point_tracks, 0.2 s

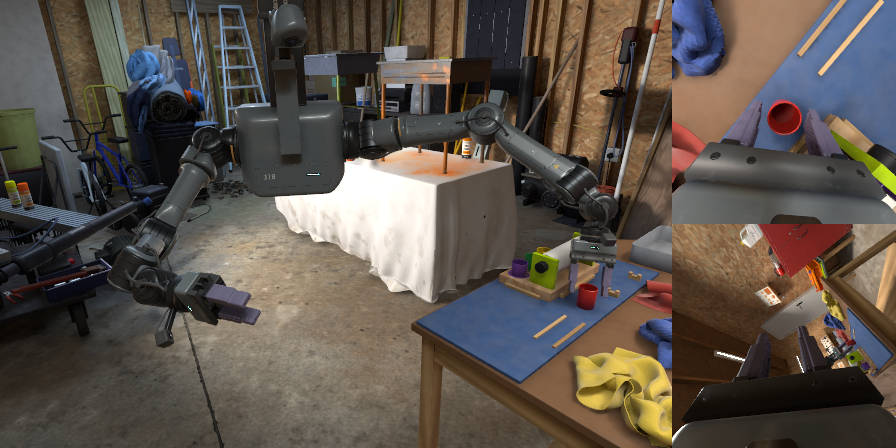R -156 146 742, 91 11 -40, 21 71 68, 40. L 635 165 1077, -10 99 4, -92 -11 38, 60. Base. Camera 613, -4 -94 -35
0: (191.7, 294.8, 0.790)
1: (239.1, 297.0, 0.721)
2: (251.2, 316.8, 0.762)
10: (592.7, 241.4, 1.072)
11: (569.0, 286.1, 1.092)
12: (605.5, 291.4, 1.061)
base: (0.000, 0.000, 0.000)

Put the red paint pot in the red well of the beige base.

10: (592.8, 241.3, 1.072)
11: (578.0, 287.3, 1.084)
12: (596.3, 289.9, 1.069)
base: (0.000, 0.000, -0.001)
